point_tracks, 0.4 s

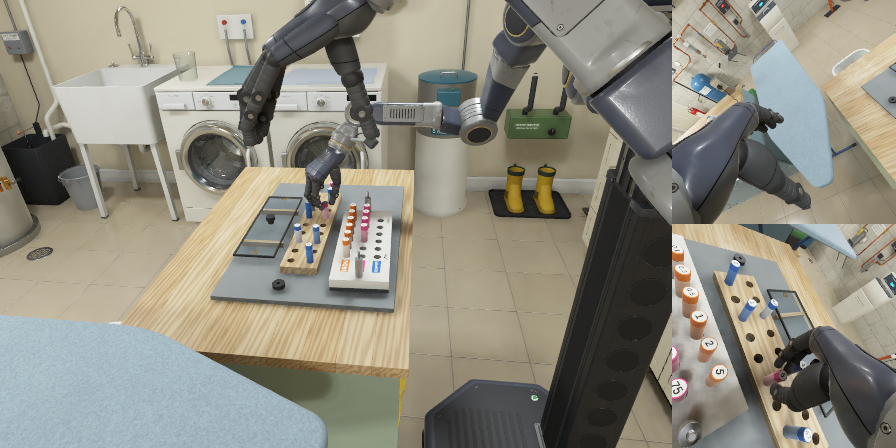R -27 -56 1189, 5 86 50, -86 29 -42, 20, tips 15 29 124, 24 64 126, 6 65 125, -10 40 66, -21 39 60. L -23 -100 480, 5 86 51, 99 3 -15, 96, tips 15 12 123, 21 -106 124, 4 -106 125, -13 -107 122, -28 -104 102. Base. Camera 627, -5 -86 -50
0: (321.8, 157.8, 1.129)
1: (331.4, 199.1, 1.198)
2: (317.8, 203.4, 1.181)
3: (0.015, 0.029, 0.124)
4: (0.024, 0.064, 0.126)
5: (0.006, 0.065, 0.125)
6: (-0.010, 0.040, 0.066)
7: (-0.021, 0.039, 0.060)
10: (302.8, -0.5, 0.419)
11: (368.5, 127.1, 0.471)
12: (259.0, 127.2, 0.489)
13: (0.015, 0.012, 0.123)
14: (0.021, -0.106, 0.124)
15: (0.004, -0.106, 0.125)
16: (-0.013, -0.107, 0.122)
17: (-0.028, -0.104, 0.102)
base: (0.000, 0.000, 0.000)

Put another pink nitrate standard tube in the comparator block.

0: (322.1, 157.9, 1.129)
1: (330.0, 199.7, 1.196)
2: (319.7, 203.0, 1.183)
3: (0.015, 0.034, 0.124)
4: (0.024, 0.058, 0.126)
5: (0.007, 0.061, 0.125)
6: (-0.010, 0.040, 0.065)
10: (302.7, -0.4, 0.419)
11: (368.3, 127.2, 0.471)
12: (258.9, 127.2, 0.489)
